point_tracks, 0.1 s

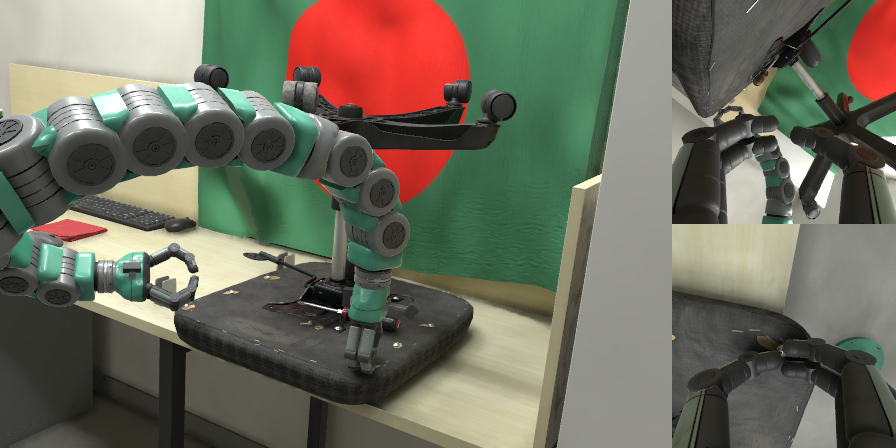R 48 238 1206, -7 97 25, -33 21 -92, 0, tips 0 -11 128, 12 7 130, -12 4 129. L -253 95 1336, 97 1 23, -11 -86 50, 11, tips 0 15 130, 12 -13 131, -12 -14 131. Camera 591, 7 -97 -25
0: (369.7, 298.5, 1.176)
1: (365.3, 364.0, 1.216)
2: (361.8, 368.7, 1.197)
3: (0.000, -0.011, 0.128)
4: (0.012, 0.007, 0.130)
5: (-0.012, 0.004, 0.129)
10: (129.7, 275.4, 1.309)
11: (197.3, 267.3, 1.344)
12: (197.5, 282.4, 1.328)
13: (0.000, 0.015, 0.130)
14: (0.012, -0.013, 0.131)
15: (-0.012, -0.014, 0.131)

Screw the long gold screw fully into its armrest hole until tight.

0: (369.2, 300.5, 1.176)
1: (364.7, 365.9, 1.215)
2: (361.4, 370.7, 1.196)
3: (0.000, -0.012, 0.128)
4: (0.012, 0.008, 0.130)
5: (-0.012, 0.005, 0.129)
10: (129.8, 275.4, 1.309)
11: (197.4, 267.4, 1.344)
12: (197.6, 282.4, 1.328)
14: (0.012, -0.014, 0.131)
